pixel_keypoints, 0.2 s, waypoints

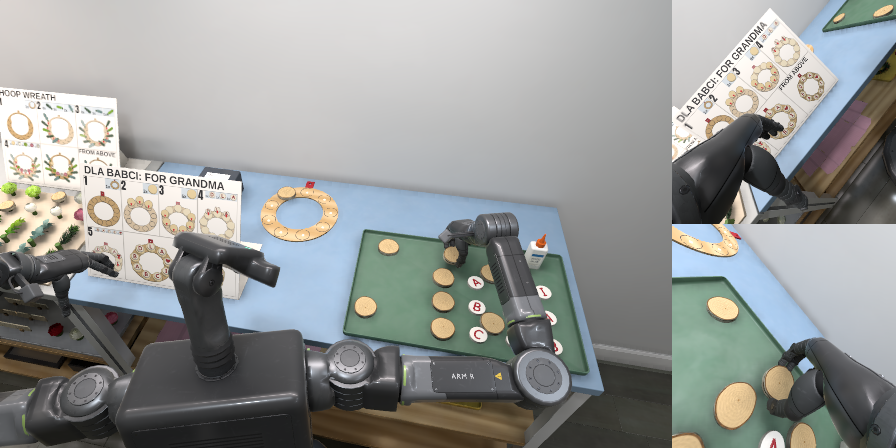R 311 76 1096, 1 71 71, -15 -70 70, 50, tips 16 13 125, 24 78 125, 7 78 126, -10 41 57, -21 41 52. L -530 144 898, 3 68 73, -52 64 -57, 96, tips 15 12 123, 21 -106 124, 4 -106 125, -13 -107 122, -28 -104 102. Base. Camera 880, -1 -70 -71

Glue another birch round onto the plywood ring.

R609474509604535513598512503t501512499i500494499m500494499r499501499l500500500 L226547500231629500277570500
